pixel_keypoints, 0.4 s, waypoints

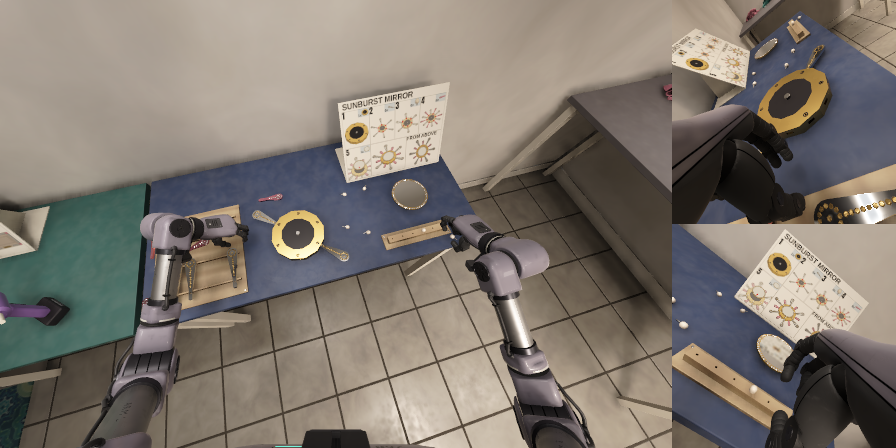R 351 38 698, -3 29 96, -26 -93 27, 19, tips 15 23 108, 23 70 110, 5 43 74, -11 40 66, -27 38 59. L -338 57 754, -2 41 91, -89 41 -20, 38, tips 15 -21 125, 23 -73 126, 5 -74 125, -11 -40 66, -27 -38 59. Base. Head 0 66. Camera 786, 0 -41 -91

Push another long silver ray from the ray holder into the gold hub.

R634501500613523502609510498t500500500i500500500m500500500r500500500l500500499 L369523463381544473396539464t500499500i500501500m500500500r500499500l500500500 B500500500
